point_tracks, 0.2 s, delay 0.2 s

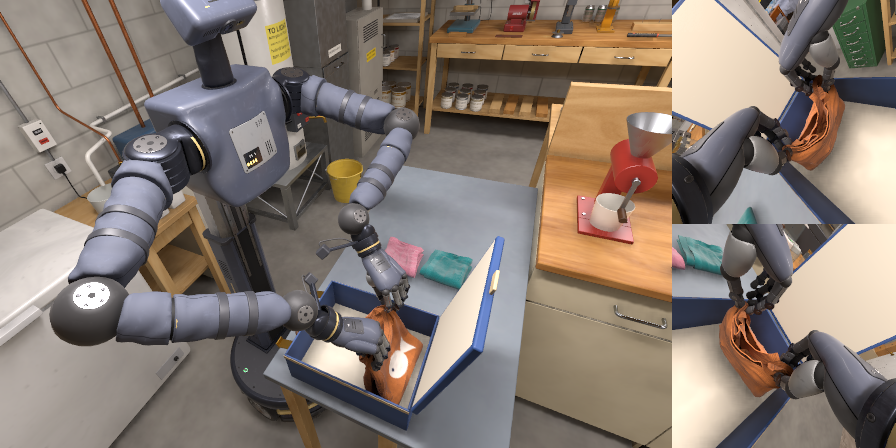R 71 280 751, 21 79 58, 98 -21 -6, 5, tips 17 39 123, 21 58 125, 4 59 125, -12 54 122, -27 55 110. L 120 193 832, 21 79 58, -50 -43 76, 2, tips 15 -41 122, 21 -57 124, 4 -58 124, -12 -55 122, -28 -56 109. Base. Camera 854, -9 -76 -64
0: (358.5, 317.4, 0.681)
1: (362.1, 353.2, 0.752)
2: (373.3, 351.1, 0.750)
3: (0.017, 0.039, 0.123)
4: (0.021, 0.058, 0.125)
5: (0.004, 0.059, 0.125)
6: (-0.012, 0.054, 0.122)
7: (-0.027, 0.055, 0.110)
10: (378.4, 267.9, 0.762)
11: (382.3, 300.7, 0.840)
12: (387.8, 306.2, 0.823)
13: (0.015, -0.041, 0.122)
14: (0.021, -0.057, 0.124)
15: (0.004, -0.058, 0.124)
16: (-0.012, -0.055, 0.122)
17: (-0.028, -0.056, 0.109)
base: (0.000, 0.000, 0.000)

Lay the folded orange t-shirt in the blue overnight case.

0: (350.5, 319.6, 0.699)
1: (355.7, 354.2, 0.769)
2: (364.5, 352.5, 0.768)
3: (0.016, 0.045, 0.121)
4: (0.020, 0.054, 0.123)
5: (0.004, 0.057, 0.124)
10: (370.3, 271.1, 0.780)
11: (375.1, 303.1, 0.858)
12: (379.9, 308.1, 0.842)
13: (0.016, -0.044, 0.121)
14: (0.021, -0.056, 0.124)
